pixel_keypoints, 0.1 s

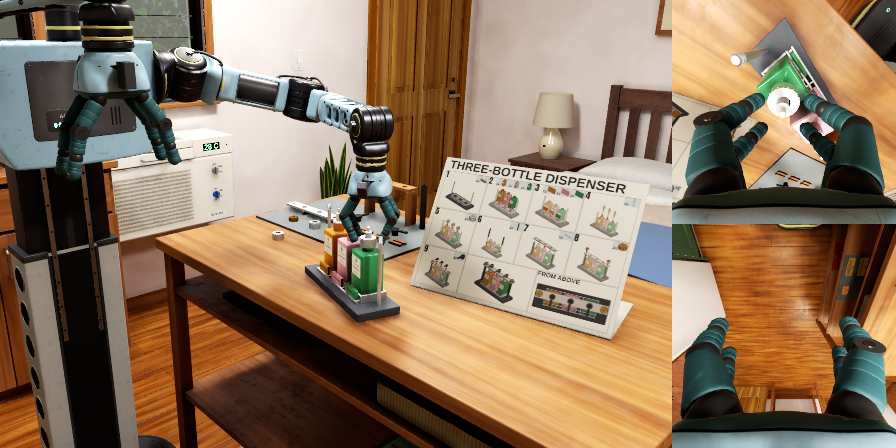R -276 -83 790, -1 95 31, 74 -20 64, 112, tips 19 -66 131, 19 66 131, -19 66 131, -19 -66 131. L 68 20 1242, 0 95 31, -97 -8 23, 39, tips 18 28 131, 19 -28 131, -19 -27 131, -19 26 131. Base. Camera 548, 1 -95 -31

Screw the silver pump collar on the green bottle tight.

R275258500233413500332392500 L528427499515516486539511513t500500500i500500500m500500500r500501500 B500500500
